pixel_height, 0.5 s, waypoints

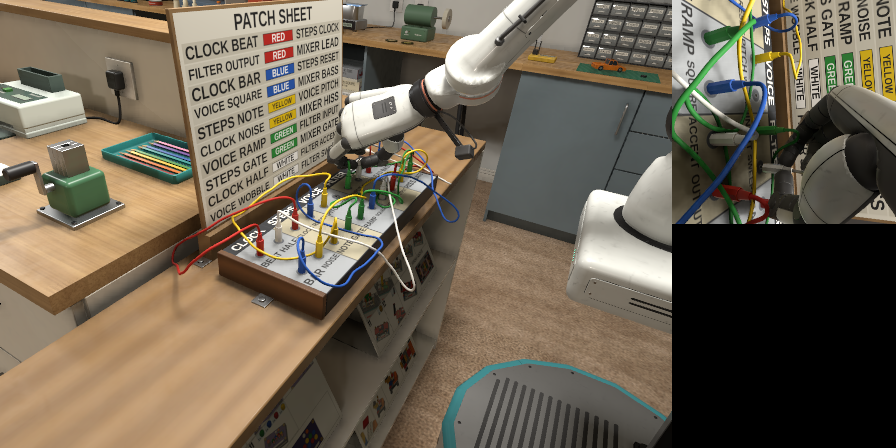R 63 356 826, -12 80 59, -98 -1 -18, 0, tips 23 52 154, 27 78 156, 9 62 100, -14 58 89, -30 56 81. Base. Camera 421, 3 51 86, 100 -6 0

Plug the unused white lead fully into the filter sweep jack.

R356169055500500499501t502507498i501493498m500500497r499501497l501500498 B500500500
